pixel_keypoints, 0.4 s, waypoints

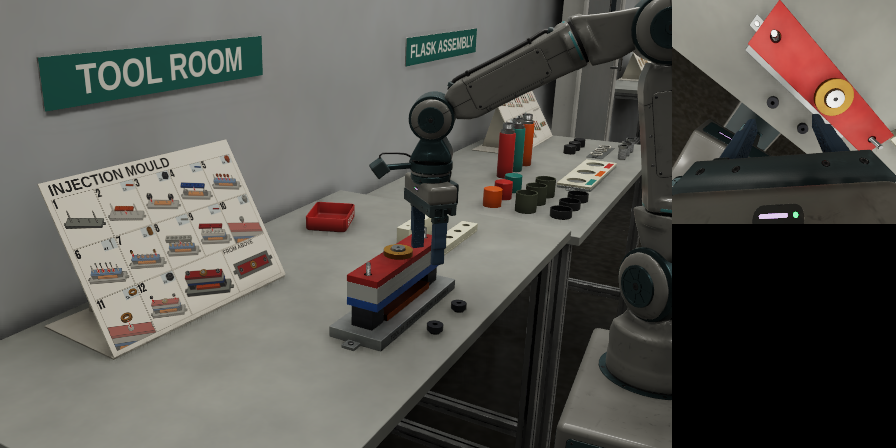R 153 41 1193, 0 95 32, -27 -31 91, 74. Base. Camera 566, 0 -95 -32

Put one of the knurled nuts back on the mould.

R601510505590627506606596502 B500500500
